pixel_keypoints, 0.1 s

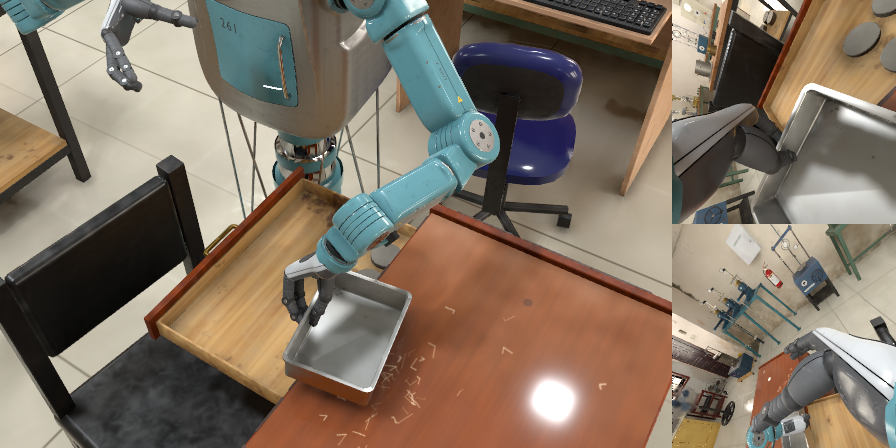R -246 -244 1031, 76 55 -36, -64 74 -22, 96, tips 15 -12 123, 21 106 124, 4 106 125. L -43 153 1200, -1 93 37, 84 21 -50, 0, tips 16 -41 123, 19 -54 124, 5 -51 124. Camera 1110, -3 -69 -72

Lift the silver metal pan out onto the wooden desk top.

R270183500 L497567482500670483490664483t502468482i501520490m500511494
